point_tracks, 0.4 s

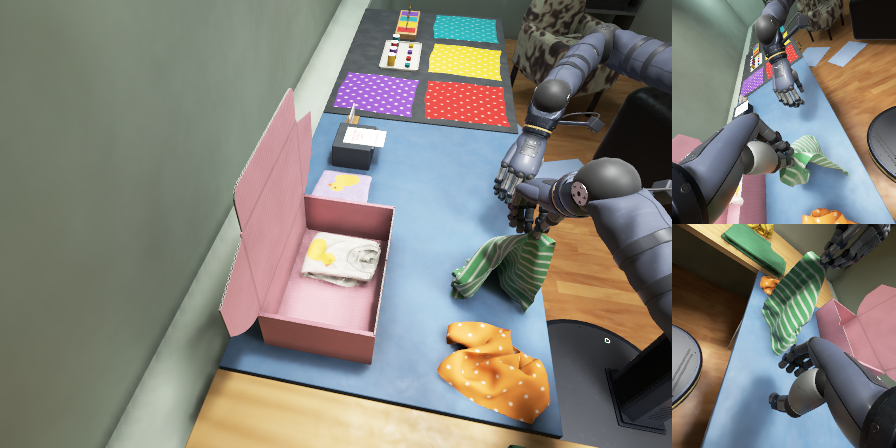R 425 -70 979, 1 68 74, -51 63 -58, 40, tips 15 19 125, 21 74 126, 4 75 126, -12 75 122, -28 77 109. L 354 8 739, 0 68 74, -1 74 -68, 0, tips 15 -39 126, 22 -53 126, 5 -51 127, -13 -47 122, -28 -49 110. Base. Camera 1588, -1 -68 -73
0: (534.3, 151.6, 0.891)
1: (520.2, 185.3, 0.996)
2: (513.4, 200.6, 0.961)
3: (0.015, 0.019, 0.125)
4: (0.021, 0.074, 0.126)
5: (0.004, 0.075, 0.126)
6: (-0.012, 0.075, 0.122)
7: (-0.028, 0.077, 0.109)
10: (562.5, 176.1, 0.651)
11: (537.3, 231.9, 0.733)
12: (533.7, 223.5, 0.746)
13: (0.015, -0.039, 0.126)
14: (0.022, -0.053, 0.126)
15: (0.005, -0.051, 0.127)
16: (-0.013, -0.047, 0.122)
17: (-0.028, -0.049, 0.110)
base: (0.000, 0.000, 0.000)

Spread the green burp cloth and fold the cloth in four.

0: (538.5, 159.4, 0.877)
1: (523.2, 192.5, 0.984)
2: (517.5, 208.8, 0.948)
6: (-0.012, 0.075, 0.121)
7: (-0.028, 0.076, 0.109)
10: (557.6, 200.9, 0.644)
11: (533.0, 254.9, 0.725)
12: (529.1, 246.0, 0.738)
13: (0.021, -0.085, 0.102)
14: (0.018, -0.027, 0.114)
15: (0.005, -0.036, 0.119)
16: (-0.013, -0.048, 0.122)
17: (-0.028, -0.050, 0.110)
